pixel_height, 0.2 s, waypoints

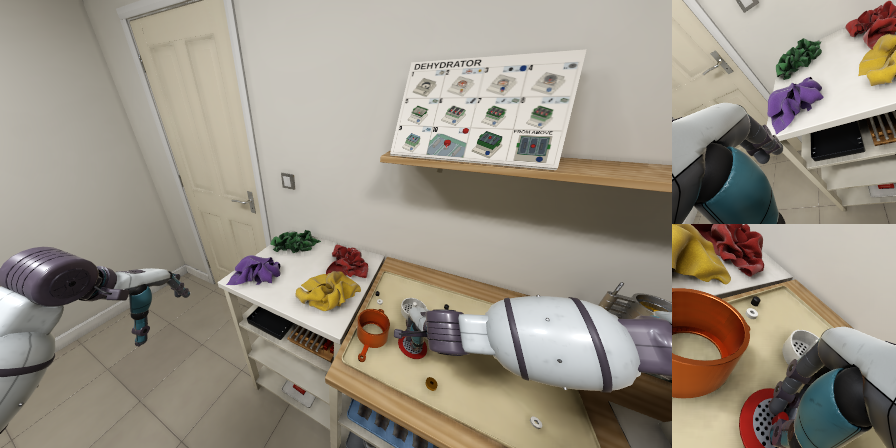R 245 654 448, 1 100 3, 20 -3 98, 3, tips 22 46 153, 34 72 155, 9 67 154. L -443 471 404, 0 100 0, -7 0 -100, 119, tips 21 14 152, 30 -130 154, 6 -130 154. Base. Camera 683, 0 47 88, 100 0 0

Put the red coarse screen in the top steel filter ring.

R417337051500500500497t500504499i499497499m500498499 L163312212 B500500500
